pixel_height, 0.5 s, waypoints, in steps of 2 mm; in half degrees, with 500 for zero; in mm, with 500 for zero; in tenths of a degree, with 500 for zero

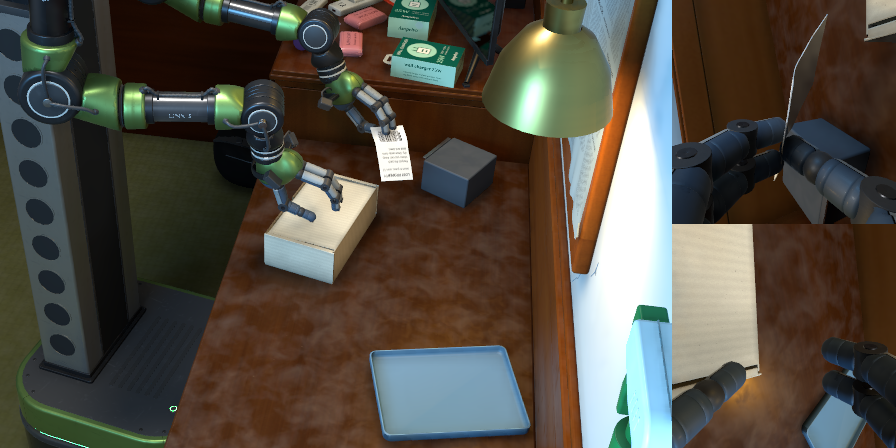R 20 1102 1477, 70 72 -4, 69 -69 -22, 48, tips 0 -33 146, 12 32 147, -12 32 146. L 145 1089 1733, 73 46 -50, -34 89 31, 0, tips 0 6 144, 12 -6 146, -12 -7 146. Base. Camera 1955, 3 61 79, 100 -4 0

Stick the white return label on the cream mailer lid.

R321206426500500500501t500500500i500500500m500500500 L350146437509552510500t500493498i500507497m500507497 B500500500
